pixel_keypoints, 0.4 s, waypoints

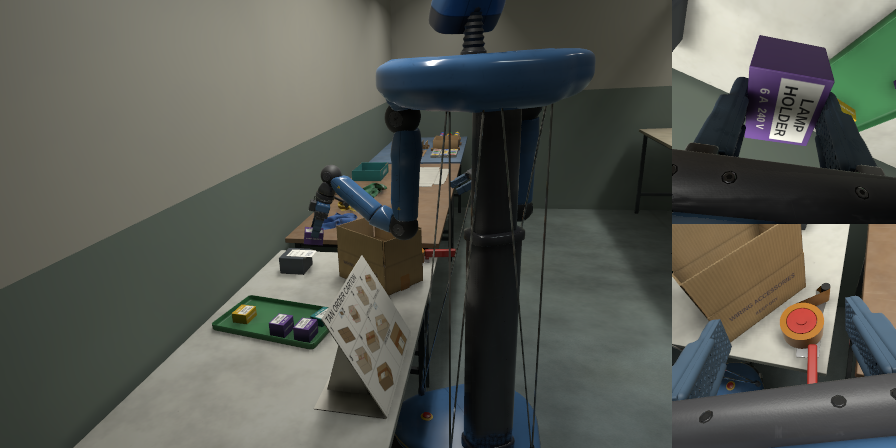R 498 -151 2090, -86 50 12, -5 -32 94, 94. L -79 26 1884, -27 90 34, 6 37 -93, 54. Base. Camera 850, -7 -95 -30

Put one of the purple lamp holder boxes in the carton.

R644422500 L509443523496488538503478529 B500500500
